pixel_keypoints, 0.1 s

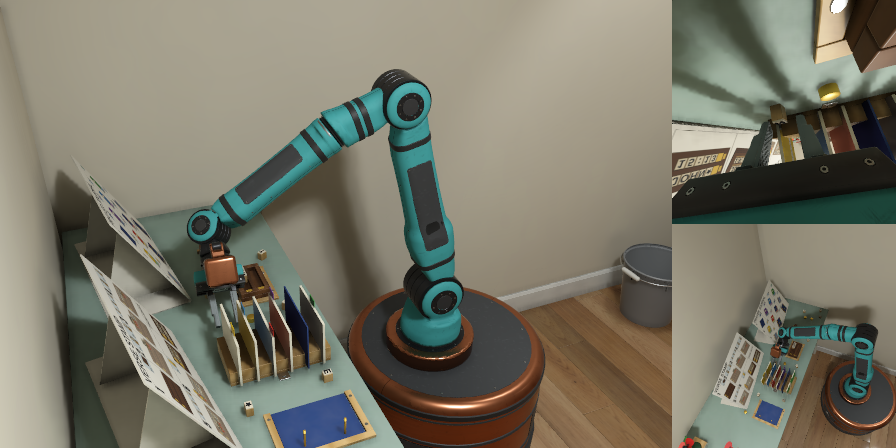R -246 218 1477, 25 91 -32, 95 -16 27, 34. Camera 960, -1 -86 -50

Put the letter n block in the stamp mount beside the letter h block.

R381571502379648502403641502
